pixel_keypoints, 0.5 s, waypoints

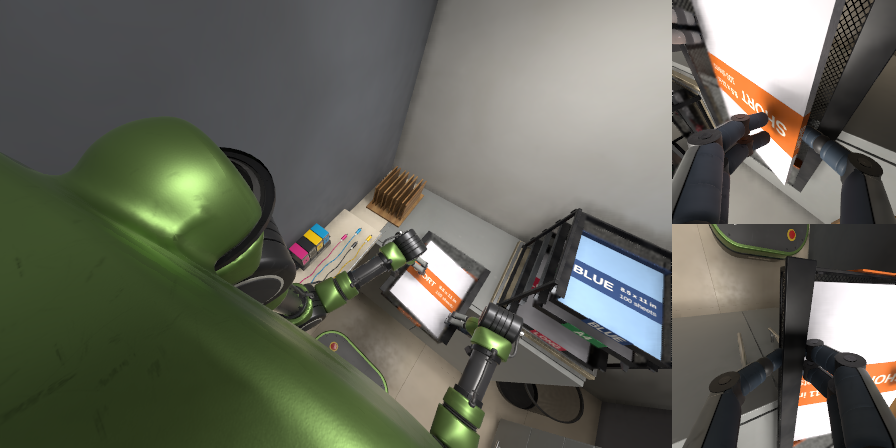R 403 343 769, -25 23 94, -74 -67 -4, 0, tips 0 -5 143, 12 11 143, -12 8 145. L 295 160 838, 58 51 64, -63 -22 75, 33, tips 0 26 145, 12 -25 146, -12 -22 146. Base. Camera 857, 0 -55 -84

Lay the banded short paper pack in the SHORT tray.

R646659499618650499613644499t500518491i500480488m500481490 L560532514567549508578555519t500498501i500504500m500501500 B500499500
